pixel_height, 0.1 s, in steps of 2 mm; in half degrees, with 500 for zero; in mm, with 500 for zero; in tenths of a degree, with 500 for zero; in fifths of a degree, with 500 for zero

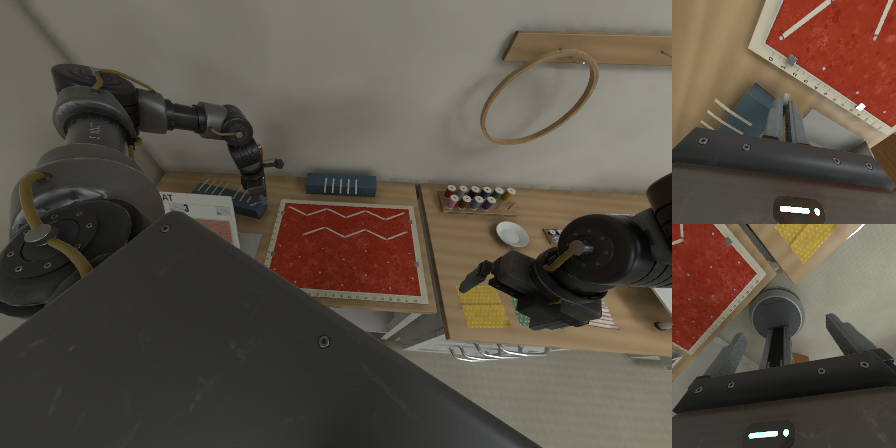R 292 411 105, 0 100 0, 85 0 -53, 110. L -255 617 519, 0 100 0, 24 0 -97, 6. Base. Head 32 56. Camera 1519, 0 83 56, 100 0 0

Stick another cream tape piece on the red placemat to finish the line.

R499303554 L276208447500537500501 B500500500
